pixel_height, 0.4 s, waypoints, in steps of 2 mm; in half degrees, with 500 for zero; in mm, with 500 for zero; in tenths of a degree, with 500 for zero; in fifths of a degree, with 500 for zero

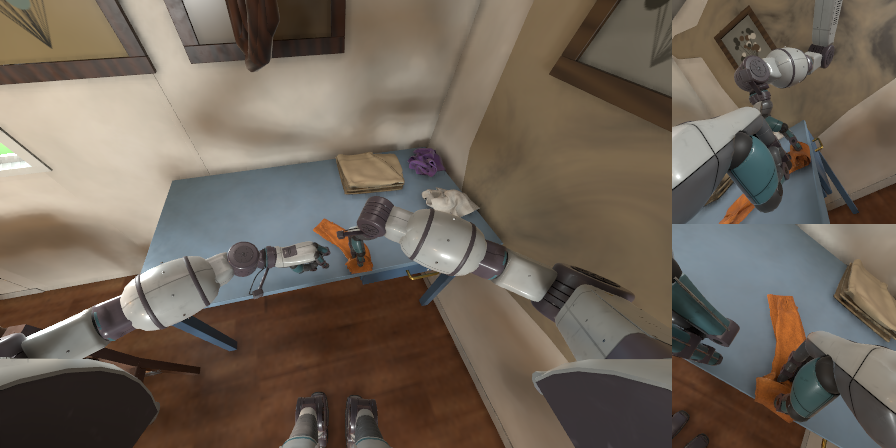R 80 701 391, 8 92 -38, -20 39 90, 16, tips 21 40 153, 30 76 154, 6 77 155. L -39 668 352, 56 81 17, -77 59 -24, 0, tips 30 -54 100, 26 -59 153, 8 -55 93. Base. Head 0 52. Camera 1543, 0 79 61, 100 0 0

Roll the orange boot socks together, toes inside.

R357256419535500507510t500495500i500505500m500505500 L323263437t500499500i500500500m500500500 B500500500 E501500
